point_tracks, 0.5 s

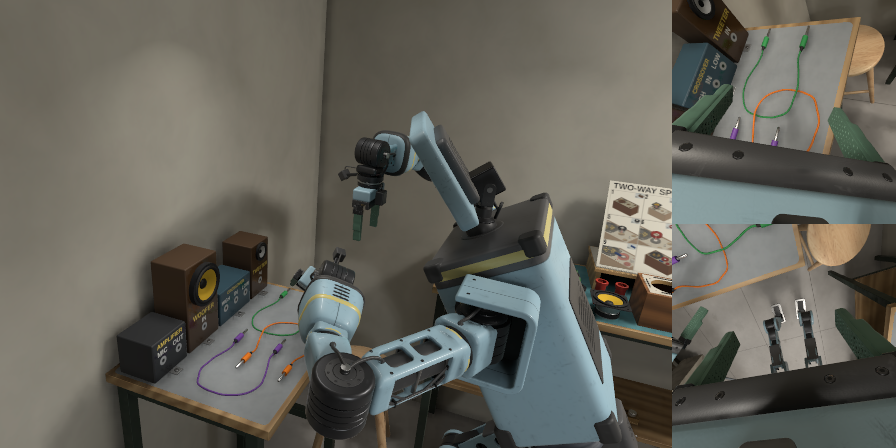R 80 13 1300, -6 93 36, 42 -30 86, 110. L -55 180 1196, -25 30 92, 79 61 1, 110. Camera 742, 6 -93 -36
0: (368.5, 184.9, 1.257)
1: (355.4, 235.5, 1.244)
2: (373.3, 220.6, 1.355)
10: (323.6, 287.0, 1.086)
11: (333.4, 311.6, 1.197)
12: (291.9, 279.6, 1.195)

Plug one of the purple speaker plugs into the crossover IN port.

0: (368.5, 185.0, 1.257)
1: (355.3, 235.6, 1.244)
2: (373.2, 220.7, 1.355)
10: (300.0, 288.2, 1.097)
11: (310.1, 311.2, 1.202)
12: (279.7, 292.3, 1.208)
